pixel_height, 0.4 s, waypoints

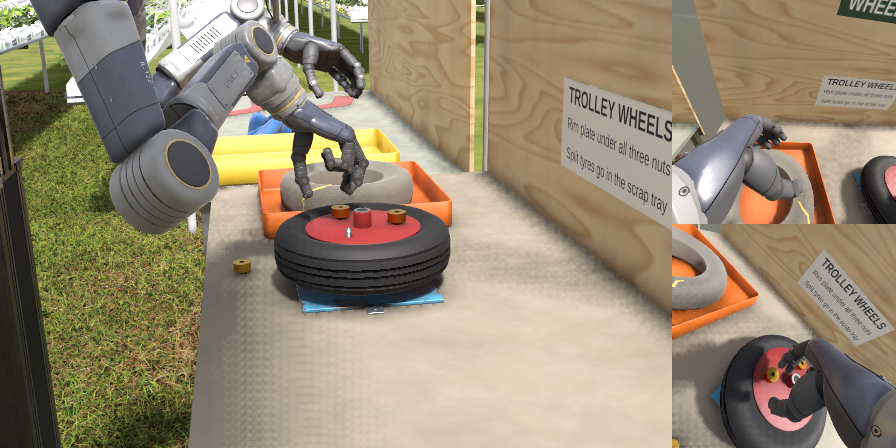R -23 313 1226, 1 100 0, 94 -1 33, 46, tips 15 16 124, 24 77 126, 6 77 125, -9 40 65, -21 38 58. L -2 216 1574, 30 73 -61, -93 6 -37, 65, tips 15 -7 124, 21 -87 125, 4 -87 126, -13 -87 122, -28 -89 109. Base. Camera 457, -1 29 96, 100 3 0

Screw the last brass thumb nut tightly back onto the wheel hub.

R274185143499425500501t500500500i500500500m500500500r500500499l500500501 L338087241500500500499t500500500i500499500m500499500r500500500 B500500500
